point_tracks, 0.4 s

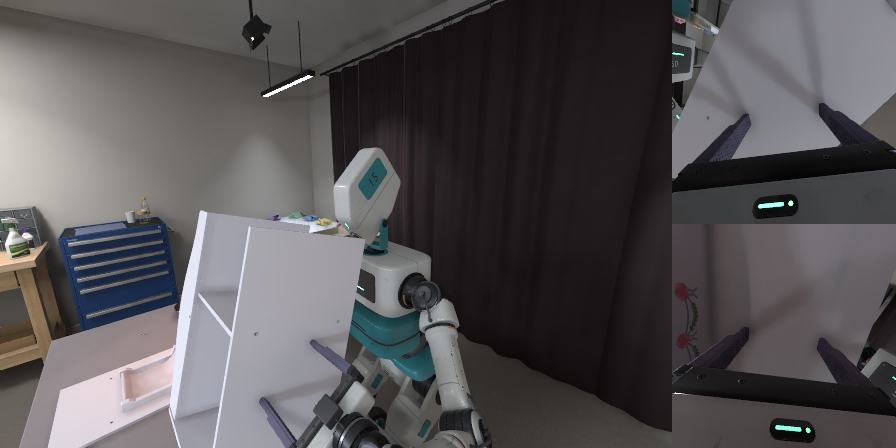R -256 265 765, 62 18 -76, 75 11 65, 128. L -87 302 563, -63 -13 76, -65 62 -44, 127. Base. Camera 703, -3 -98 -22
0: (226.8, 302.8, 0.856)
1: (213.3, 323.3, 0.717)
2: (266.1, 317.3, 0.813)
10: (328.5, 411.9, 0.471)
11: (263.7, 406.4, 0.531)
12: (316.8, 343.6, 0.595)
base: (0.000, 0.000, 0.000)

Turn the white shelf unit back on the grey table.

0: (235.5, 313.0, 0.839)
1: (222.7, 341.3, 0.702)
2: (276.5, 322.2, 0.793)
10: (329.7, 420.2, 0.486)
11: (271.5, 414.9, 0.555)
12: (314.9, 347.4, 0.600)
